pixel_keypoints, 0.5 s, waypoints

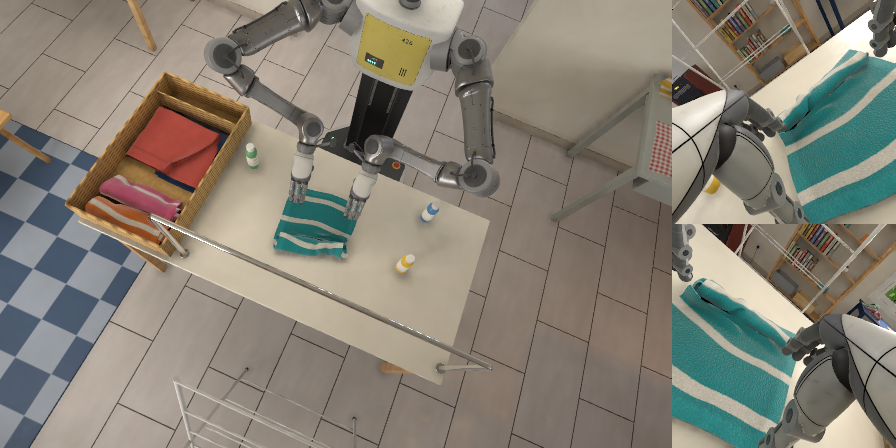R -118 -133 1451, -13 47 87, -21 85 -48, 101, tips 9 -7 133, 25 109 135, 7 112 135, -11 112 131. L 62 -78 1451, -15 46 87, 31 -82 49, 102, tips 9 8 134, 25 -108 136, 6 -112 136, -11 -111 131. Base. Camera 2218, 10 -34 -93

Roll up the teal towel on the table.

R468416510469431503462458518t504520500i500479500m500480500r500480500 L521442509519454503511483516t504480501i500513500m500520500r500521500 B500500500
